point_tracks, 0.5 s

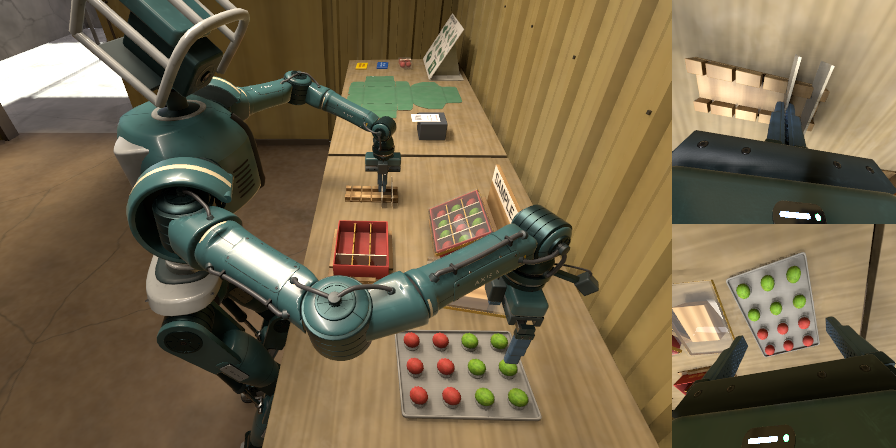R 287 175 660, 3 78 62, -10 62 -78, 110. L 154 -121 1282, 5 78 62, 99 2 -10, 2. Base. Camera 746, -4 -78 -62
0: (521.3, 276.0, 0.586)
1: (493.8, 295.9, 0.711)
2: (512.2, 358.8, 0.609)
10: (382.2, 154.3, 1.207)
11: (384.4, 186.6, 1.281)
12: (377.8, 186.5, 1.283)
base: (0.000, 0.000, 0.000)

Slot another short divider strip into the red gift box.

10: (382.5, 140.8, 1.171)
11: (384.5, 175.1, 1.243)
12: (378.3, 174.6, 1.247)
